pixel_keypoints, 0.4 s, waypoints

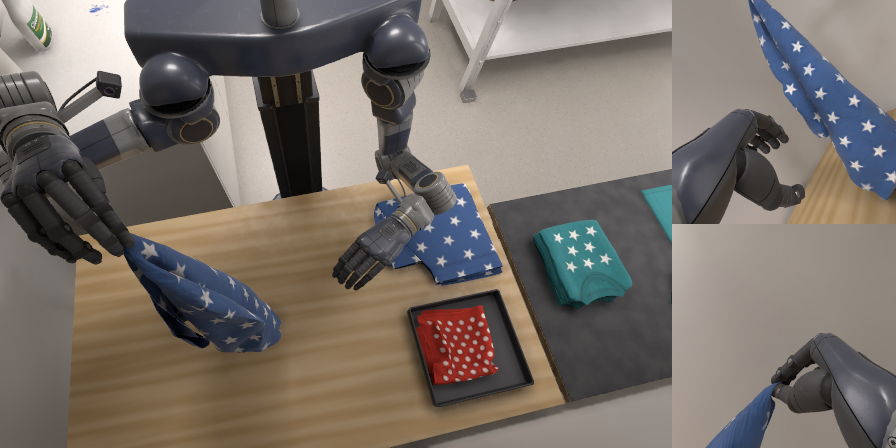R -231 16 417, 53 83 19, 32 2 -95, 0, tips 15 41 125, 23 52 126, 9 53 127, -13 47 122, -28 49 109. L 26 94 805, -53 72 45, 51 -15 85, 57, tips 15 -11 125, 21 -83 125, 4 -83 125, -13 -83 122, -27 -85 109. Base. Camera 1852, 1 -40 -92

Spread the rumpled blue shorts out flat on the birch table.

R200375495284515498280516499t505541475i496475487m496485492r500501500l500500500 L545504500t500500500i500500500m500499500r500500500l499501500 B500500500
